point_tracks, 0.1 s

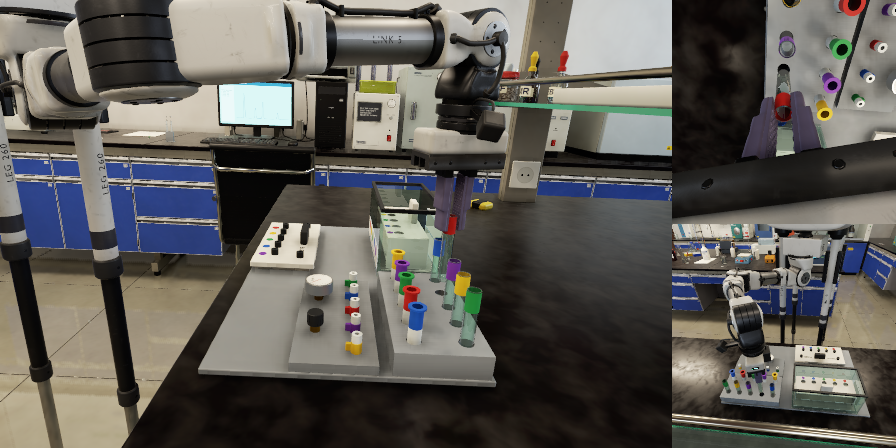R 154 -5 560, -4 95 31, -95 6 -29, 14. Base. Camera 302, 4 -95 -30
0: (460.6, 129.1, 0.523)
1: (460.0, 218.9, 0.565)
2: (437.7, 220.3, 0.555)
base: (0.000, 0.000, 0.000)

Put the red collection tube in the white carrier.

0: (462.2, 85.9, 0.519)
1: (460.4, 179.7, 0.561)
2: (439.8, 180.2, 0.551)
